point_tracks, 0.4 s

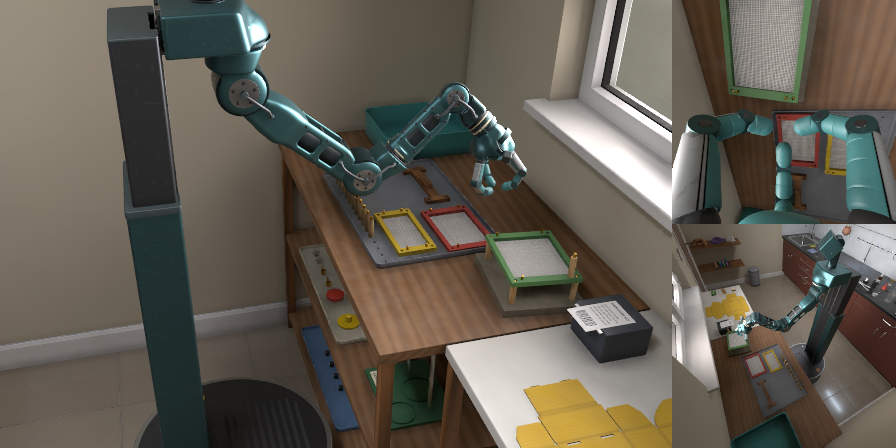R 366 -76 1768, 18 87 46, -93 0 36, 27, tips 0 -23 136, 19 11 136, -19 11 136. Base. Camera 1056, 0 -85 -52
0: (490.1, 141.7, 1.713)
1: (505.0, 189.6, 1.760)
2: (484.2, 189.9, 1.777)
3: (0.000, -0.023, 0.136)
4: (0.019, 0.011, 0.136)
5: (-0.019, 0.011, 0.136)
base: (0.000, 0.000, 0.000)

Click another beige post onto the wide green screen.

0: (456.8, 136.5, 1.789)
1: (469.8, 183.1, 1.837)
2: (449.9, 182.6, 1.853)
3: (0.000, -0.022, 0.136)
4: (0.019, 0.010, 0.137)
5: (-0.019, 0.011, 0.137)
